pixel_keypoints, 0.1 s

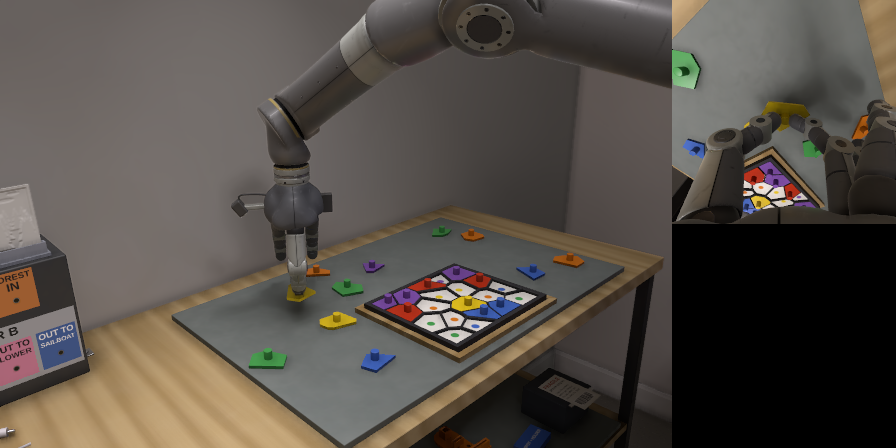R -66 95 1001, 3 94 33, -9 -32 94, 9, tips 0 -16 176, 30 112 167, 0 17 178, -30 111 167. Base. Camera 487, -4 -95 -32

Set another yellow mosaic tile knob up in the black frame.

R487474501491573505488567495t500503499i500499500m500495499r500499500 B500500500
